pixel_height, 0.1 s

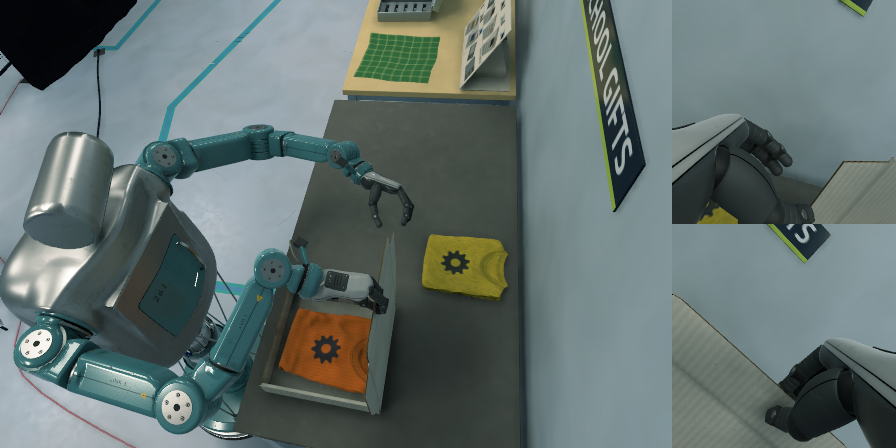R -31 815 364, 41 91 -9, 89 -42 -20, 0, tips 15 39 124, 21 52 125, 5 53 125. L 16 919 633, 3 38 -92, -100 0 -4, 45, tips 16 -17 125, 21 -77 126, 4 -77 125. Base. Camera 1230, -11 82 57, 99 13 0

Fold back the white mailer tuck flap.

R374304415500500498500t502515495i499489495m500494497 L390220311500500500499t500500500i500500500m500501500 B500500500
